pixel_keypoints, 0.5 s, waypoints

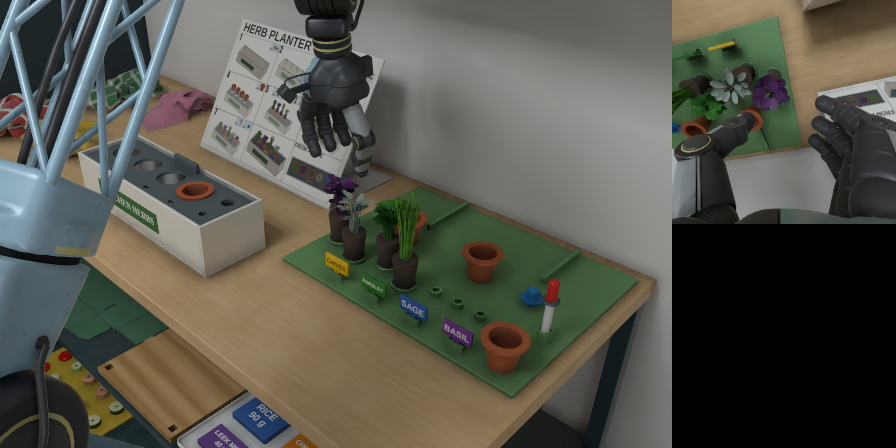R 14 -123 1160, 10 81 58, -49 -47 74, 77, tips 0 -51 176, 30 49 178, 0 49 178, -30 49 178. Base. Camera 662, 0 -86 -51

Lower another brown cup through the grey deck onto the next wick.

R573348511584466504555424510t500500500i500500500m500499499r500500500 B500500500
